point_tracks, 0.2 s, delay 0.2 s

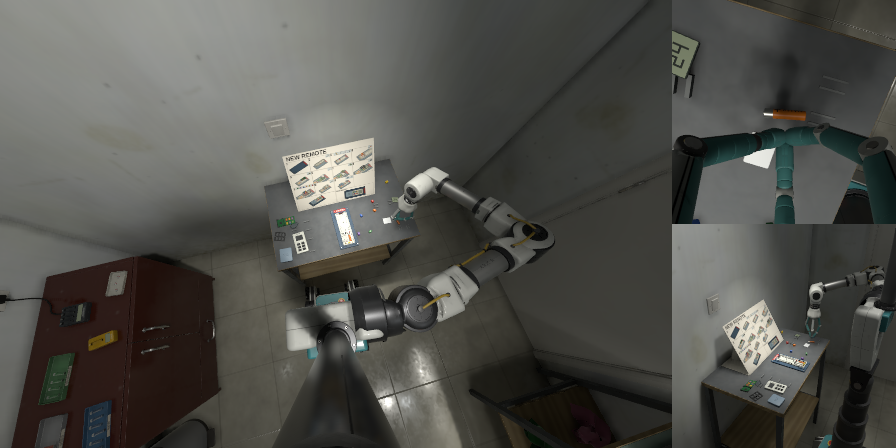R 305 -31 1102, 0 36 93, 0 93 -36, 0, tips 0 -4 200, 5 4 200, -5 4 200. Base. Camera 1073, -1 -36 -93
0: (404.0, 206.3, 0.990)
1: (396.9, 214.9, 1.105)
2: (397.2, 218.7, 1.098)
3: (0.000, -0.004, 0.200)
4: (0.005, 0.004, 0.200)
5: (-0.005, 0.004, 0.200)
base: (0.000, 0.000, 0.000)

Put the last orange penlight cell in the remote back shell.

0: (405.6, 205.7, 0.992)
1: (398.4, 214.4, 1.107)
2: (398.6, 218.1, 1.100)
3: (0.000, 0.002, 0.198)
4: (-0.001, 0.000, 0.197)
5: (0.001, 0.000, 0.197)
